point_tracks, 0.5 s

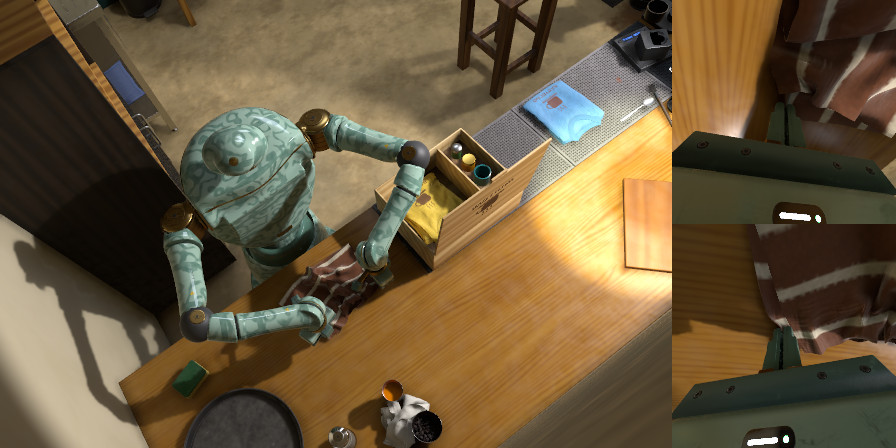R -37 327 1687, 17 42 89, 57 -78 26, 2. L 132 173 1734, 15 43 89, -59 -68 43, 2. Base. Camera 1650, -15 -43 -89
0: (314.8, 321.3, 1.580)
1: (320.6, 334.8, 1.684)
2: (324.8, 328.7, 1.690)
10: (374.2, 264.7, 1.627)
11: (375.5, 276.3, 1.739)
12: (380.0, 281.5, 1.729)
base: (0.000, 0.000, 0.000)

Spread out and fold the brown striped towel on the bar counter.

0: (311.5, 320.4, 1.561)
1: (317.4, 334.1, 1.665)
2: (321.6, 328.8, 1.670)
10: (375.1, 262.6, 1.609)
11: (376.5, 274.7, 1.720)
12: (380.6, 279.4, 1.712)
